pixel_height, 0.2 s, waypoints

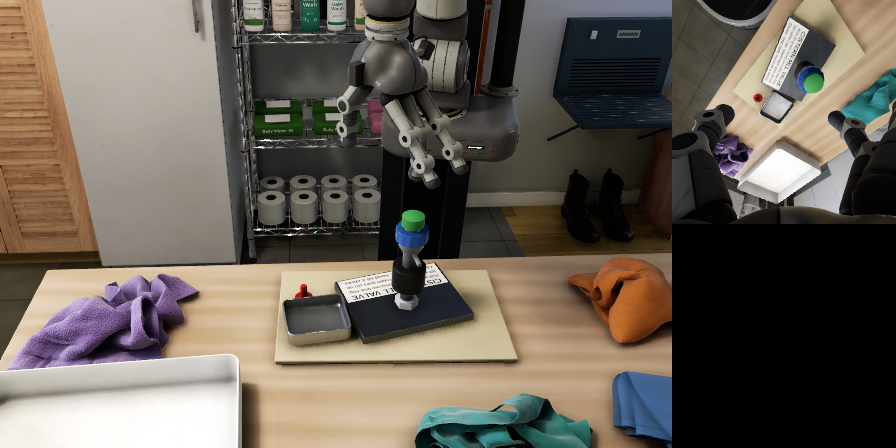R 74 448 897, 1 100 -1, 67 -1 -74, 120, tips 0 -75 176, 30 124 157, 0 68 178, -30 124 157. Camera 749, 0 54 84, 100 -1 0

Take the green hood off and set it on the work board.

R390153301499542499483t500507500i500500500m500488500r500500500
